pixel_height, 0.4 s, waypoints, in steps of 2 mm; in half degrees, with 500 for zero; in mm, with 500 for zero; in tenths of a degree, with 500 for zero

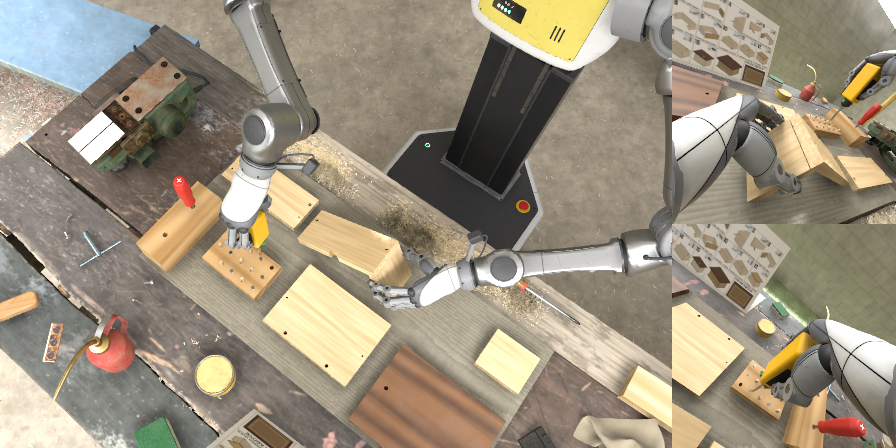R -139 1047 440, 0 100 0, -53 0 -85, 35, tips 14 25 134, 25 76 135, 7 76 135, -11 46 60. L 131 1166 405, -73 45 52, 59 1 81, 83, tips 10 0 134, 26 -99 136, 7 -100 135, -11 -101 131. Base. Camera 2055, 2 92 40, 100 -2 0

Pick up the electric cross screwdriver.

R252229505500500500485t503543482i497475492m499478492r500500500 L388268445500500500486t496453494i499525499m499514499r500508500 B500500500
